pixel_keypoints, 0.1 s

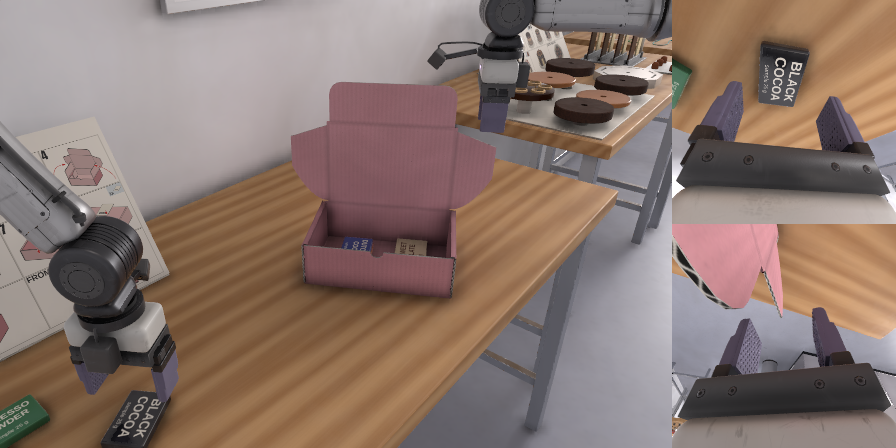R 263 -179 903, 1 88 47, 19 -47 86, 56. L -248 188 644, 1 87 49, 99 6 -13, 80. Base. Camera 1351, -1 -87 -49

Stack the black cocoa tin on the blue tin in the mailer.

R662233500 L276624509337746509260734508 B500500500
